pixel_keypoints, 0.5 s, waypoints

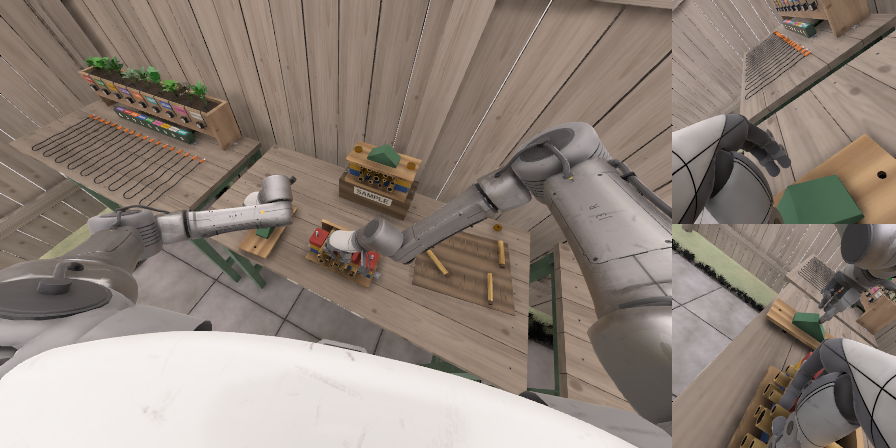R 8 113 740, 0 56 83, -88 -39 26, 2, tips 18 38 122, 19 65 124, 7 49 68, -11 47 60. L -269 -35 835, -4 54 84, 93 34 -17, 63, tips 12 -11 134, 25 -91 135, 7 -90 136, -11 -43 71. Base. Camera 770, 0 -55 -83

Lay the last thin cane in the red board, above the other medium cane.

R502523500505552499497546502t500497500i500503500m500499506r500498505 L419453500438491499417478501t500500500m500499500r500500500 B500500500
